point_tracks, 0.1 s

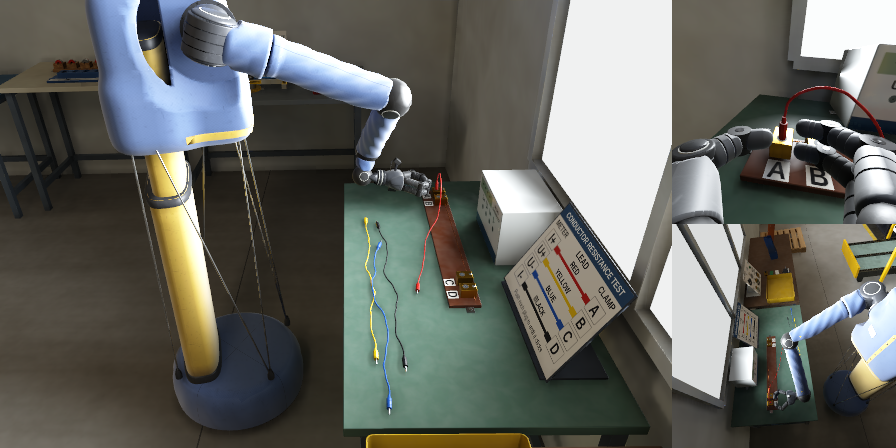R 359 -160 2159, 98 9 16, 10 50 -86, 25, tips 0 -24 159, 15 23 160, -15 23 160. Base. Camera 1066, -3 -85 -52
0: (397.6, 178.7, 2.139)
1: (426.0, 179.4, 2.178)
2: (428.8, 184.4, 2.139)
3: (0.000, -0.024, 0.159)
4: (0.015, 0.023, 0.160)
5: (-0.015, 0.023, 0.160)
base: (0.000, 0.000, 0.000)

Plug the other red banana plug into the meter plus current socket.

0: (386.8, 173.3, 2.116)
1: (414.4, 178.1, 2.162)
2: (416.8, 183.5, 2.124)
